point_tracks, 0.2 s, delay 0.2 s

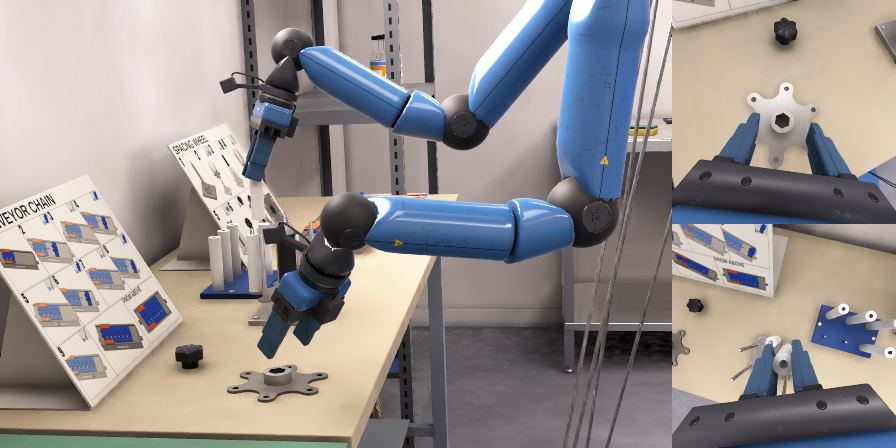R -145 -91 1892, -32 94 9, -25 -18 95, 22. L -70 162 1515, -39 74 55, 67 -18 72, 61. Base. Camera 517, -5 -98 -19
0: (273.2, 105.7, 1.881)
1: (254.2, 172.7, 1.872)
2: (249.9, 169.6, 1.912)
10: (317.5, 277.5, 1.449)
11: (304.9, 331.3, 1.544)
12: (264.4, 346.1, 1.486)
base: (0.000, 0.000, 0.000)

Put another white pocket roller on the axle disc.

0: (275.6, 110.1, 1.806)
1: (256.4, 179.7, 1.800)
2: (251.6, 177.4, 1.827)
10: (317.5, 277.4, 1.449)
11: (304.9, 331.2, 1.544)
12: (264.3, 346.0, 1.486)
